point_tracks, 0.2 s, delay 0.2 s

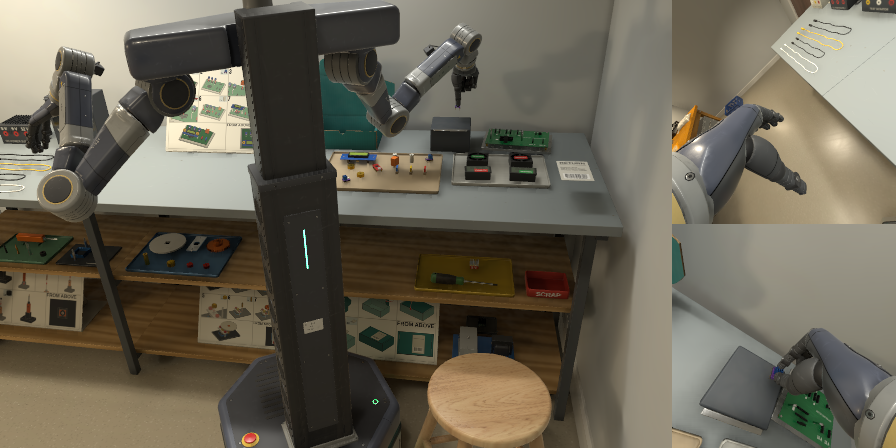R 377 -380 1838, 5 88 46, 22 -46 86, 0, tips 14 36 125, 16 56 127, 7 45 63, -10 43 56, -22 42 51. L -661 -186 1443, 6 86 50, 96 10 -27, 96, tips 15 12 123, 21 -106 124, 4 -106 125, -13 -107 122, -28 -104 102. Base. Camera 1545, -6 -87 -50
0: (459.2, 60.4, 1.782)
1: (457.0, 100.7, 1.829)
2: (457.3, 98.9, 1.847)
3: (0.014, 0.036, 0.125)
4: (0.016, 0.056, 0.127)
5: (0.007, 0.045, 0.063)
6: (-0.010, 0.043, 0.056)
7: (-0.022, 0.042, 0.051)
10: (47.4, 98.1, 1.383)
11: (82.2, 147.6, 1.428)
12: (42.3, 144.7, 1.459)
13: (0.015, 0.012, 0.123)
14: (0.021, -0.106, 0.124)
15: (0.004, -0.106, 0.125)
16: (-0.013, -0.107, 0.122)
17: (-0.028, -0.104, 0.102)
base: (0.000, 0.000, 0.000)

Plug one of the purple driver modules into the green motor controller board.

0: (493.8, 62.2, 1.801)
1: (490.6, 102.3, 1.845)
2: (491.2, 100.6, 1.863)
3: (0.017, 0.055, 0.118)
4: (0.019, 0.036, 0.119)
6: (-0.010, 0.044, 0.055)
7: (-0.021, 0.041, 0.051)
10: (47.4, 98.0, 1.383)
11: (82.3, 147.5, 1.427)
12: (42.4, 144.6, 1.459)
